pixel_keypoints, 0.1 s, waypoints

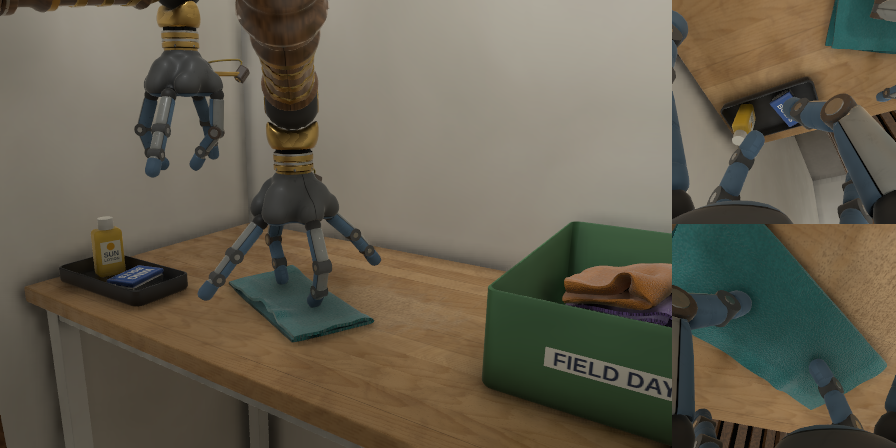R -61 95 885, 1 97 25, 51 21 -84, 90, tips 0 -55 179, 146 0 157, 0 55 179, -146 0 157. L -253 -109 962, 0 97 25, 99 4 -16, 38, tips 0 12 179, 116 0 177, 0 -45 178, -129 0 171. Base. Camera 339, 0 -97 -25

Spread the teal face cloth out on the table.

R458481501446577501477608502t500500500i500500500m500500500r500500500 L348296500367404501338403499t500500500i500500500m500500500r500500500 B500500500
